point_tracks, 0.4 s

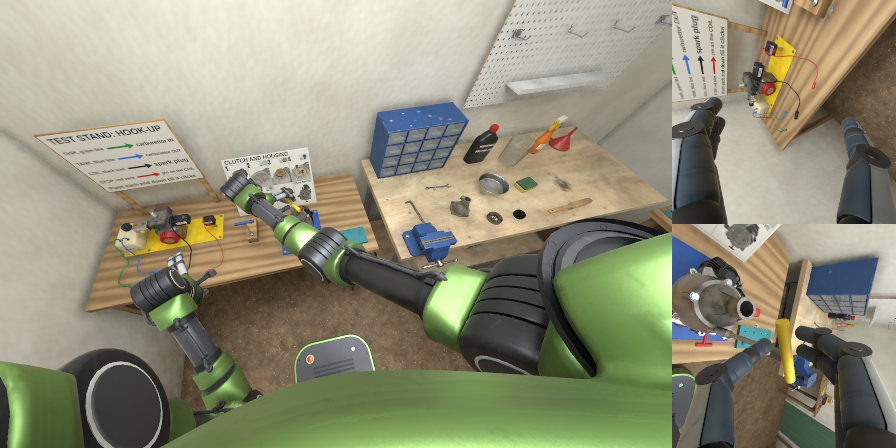R -183 -82 866, 60 -15 78, 43 -77 -48, 26, tips 0 -22 145, 12 21 146, -12 21 146. L -458 162 707, -46 -17 87, 39 84 38, 126, tips 0 75 145, 12 -74 147, -12 -74 147. Base. Head -12 58. Camera 1834, 0 -53 -85
0: (260.9, 204.4, 0.772)
1: (285.7, 206.4, 0.877)
2: (289.5, 196.9, 0.855)
3: (0.000, -0.022, 0.145)
4: (0.012, 0.021, 0.146)
5: (-0.012, 0.021, 0.146)
10: (185.6, 290.9, 0.602)
11: (204.2, 291.0, 0.734)
12: (174.5, 256.2, 0.679)
13: (0.000, 0.075, 0.145)
14: (0.012, -0.074, 0.147)
15: (-0.012, -0.074, 0.147)
base: (0.000, 0.000, 0.000)
head: (-0.208, 1.014)

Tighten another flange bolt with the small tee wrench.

0: (258.0, 204.4, 0.762)
1: (283.4, 206.5, 0.867)
2: (287.3, 196.7, 0.845)
